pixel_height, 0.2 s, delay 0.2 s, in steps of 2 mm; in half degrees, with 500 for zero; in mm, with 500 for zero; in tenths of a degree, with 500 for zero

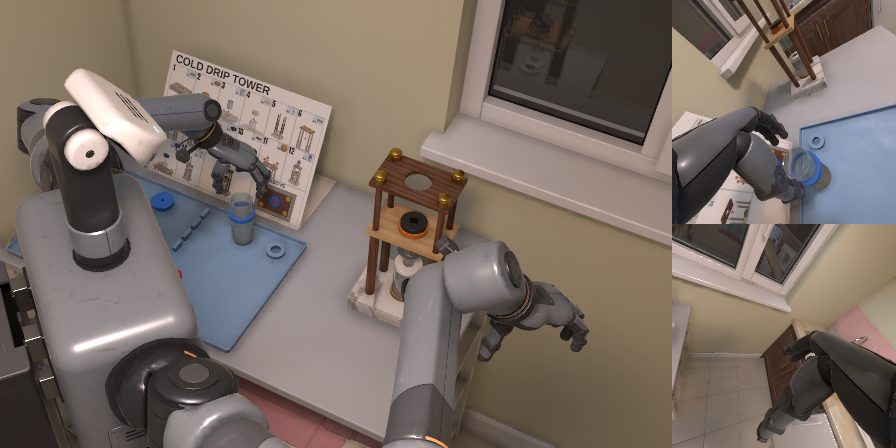R 285 980 734, 0 100 0, 92 0 40, 96, tips 17 -13 122, 29 106 123, 6 107 125, -18 107 121. L -163 1374 1416, 0 100 0, -100 0 1, 68, tips 17 -4 123, 27 -89 124, 6 -89 125, -13 -40 66. Base. Camera 2315, 2 72 69, 100 -3 0

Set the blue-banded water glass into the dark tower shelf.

R524338668 L240196458500500500501t500500500i500500500m500499500r500500500 B500500500
